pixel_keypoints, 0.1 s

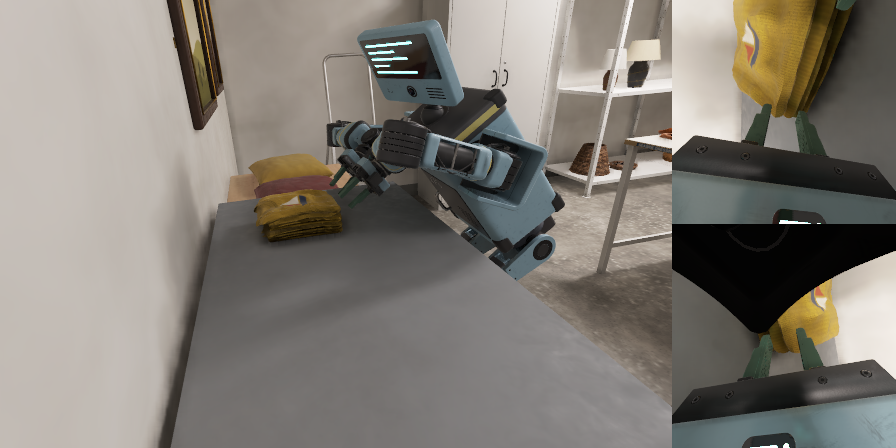R 6 -120 1241, -60 77 -23, -65 -63 -43, 35. L 35 -74 1128, -72 69 3, 64 65 42, 35. Base. Camera 483, -6 -91 -41

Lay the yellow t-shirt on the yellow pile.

R523403499507451499497435499 L541418500517469500506450500 B500500500
